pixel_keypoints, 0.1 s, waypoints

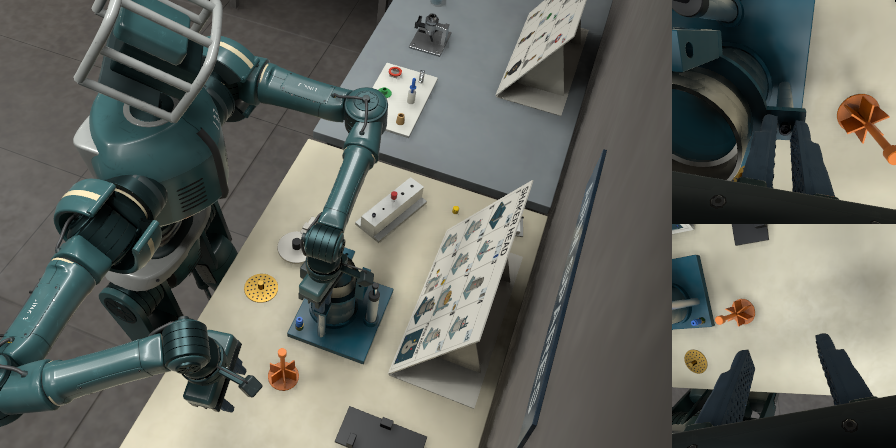R -170 269 1204, 19 47 86, -26 87 -42, 53. L -27 161 1500, -3 60 80, -51 68 -53, 14. Base. Camera 2294, 3 -61 -79

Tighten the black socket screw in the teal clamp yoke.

R372708501403710501389774501 L487567500486625499484606501 B500500500
